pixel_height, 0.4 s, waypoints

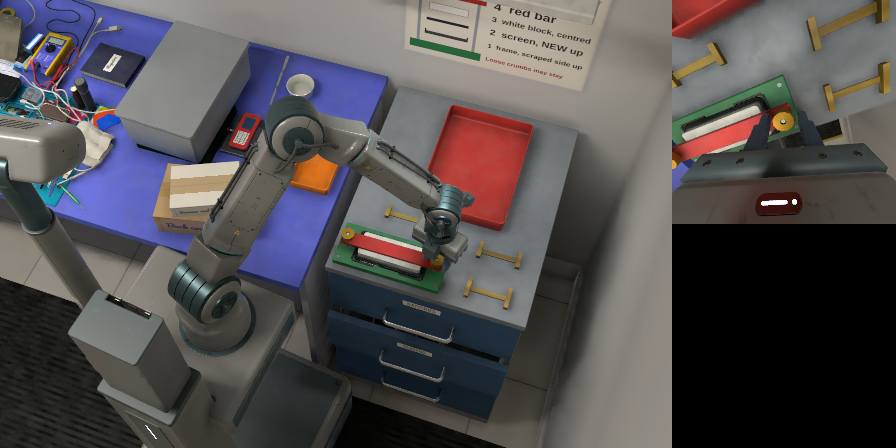R 158 1627 867, 0 100 0, 80 0 -60, 40. Base. Camera 1689, -3 86 51, 100 4 0

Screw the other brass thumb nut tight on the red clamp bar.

R433245131 B500500500
